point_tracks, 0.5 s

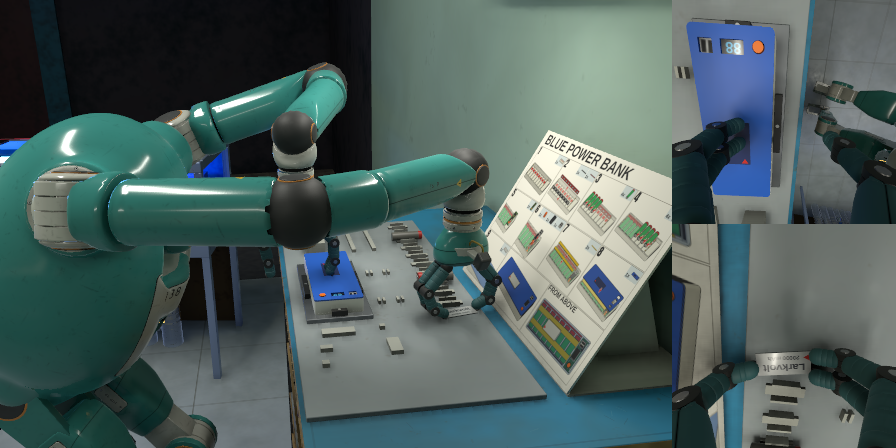R 199 143 1034, 2 95 32, -95 12 -28, 48, tips 0 -33 131, 12 32 131, -12 32 131. L -63 75 1102, 2 95 32, -99 6 -12, 85, tips 0 52 146, 12 -51 146, -12 -51 146. Base. Camera 481, -2 -95 -32
0: (460.4, 241.8, 0.996)
1: (475.9, 307.6, 1.043)
2: (438.5, 314.2, 1.024)
3: (0.000, -0.033, 0.131)
4: (0.012, 0.032, 0.131)
5: (-0.012, 0.032, 0.131)
10: (296.1, 199.6, 1.064)
11: (268.6, 268.1, 1.096)
12: (329.1, 263.8, 1.109)
13: (0.000, 0.052, 0.146)
14: (0.012, -0.051, 0.146)
15: (-0.012, -0.051, 0.146)
base: (0.000, 0.000, 0.000)

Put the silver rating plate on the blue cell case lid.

0: (455.2, 233.0, 0.995)
1: (468.4, 300.9, 1.037)
2: (437.1, 303.7, 1.030)
3: (0.000, -0.030, 0.131)
4: (0.012, 0.029, 0.131)
5: (-0.012, 0.028, 0.130)
10: (299.9, 183.3, 1.093)
11: (269.7, 249.3, 1.124)
12: (329.5, 247.7, 1.138)
13: (0.000, 0.053, 0.146)
14: (0.012, -0.052, 0.148)
15: (-0.012, -0.051, 0.147)
